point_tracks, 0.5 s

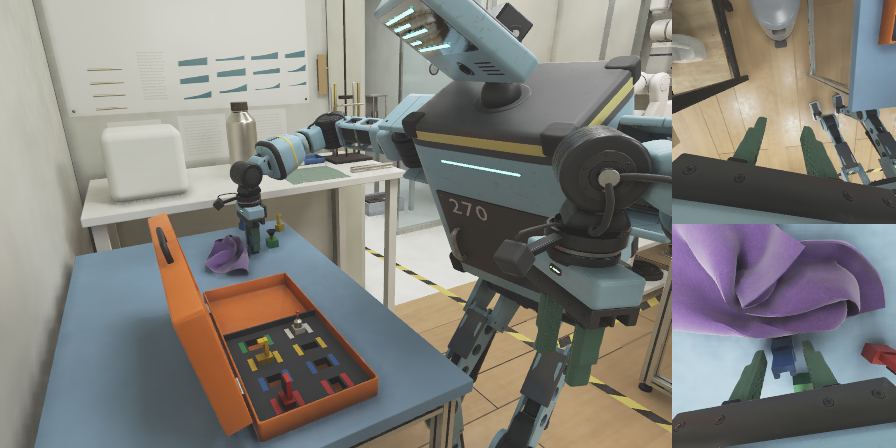R -243 58 1218, 3 94 35, -50 -29 82, 46. L 244 144 448, 2 94 34, -11 -33 94, 44. Base. Camera 1293, -3 -94 -34
0: (248.3, 203.8, 1.177)
1: (256.2, 246.4, 1.191)
2: (248.7, 239.1, 1.245)
10: (579.7, 254.4, 0.408)
11: (543.0, 338.2, 0.478)
12: (579.9, 375.9, 0.418)
base: (0.000, 0.000, 0.000)

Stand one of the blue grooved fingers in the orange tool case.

0: (248.4, 203.7, 1.177)
1: (254.5, 244.6, 1.203)
2: (250.3, 240.6, 1.233)
10: (579.7, 254.5, 0.408)
11: (543.0, 338.3, 0.478)
12: (579.8, 376.0, 0.418)
